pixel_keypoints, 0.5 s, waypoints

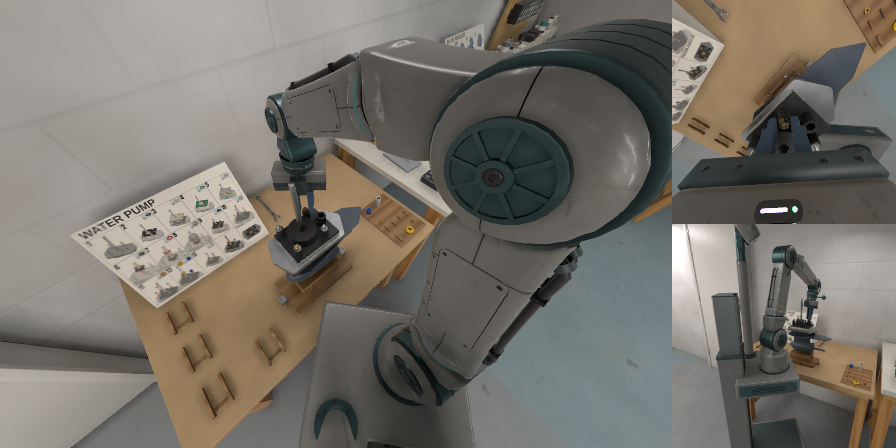R -77 -41 555, 0 66 75, 100 -1 1, 19. Base. Head 9 55. Camera 740, 0 -58 -82

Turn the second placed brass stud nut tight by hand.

R457415493462482483473467516 B500500501
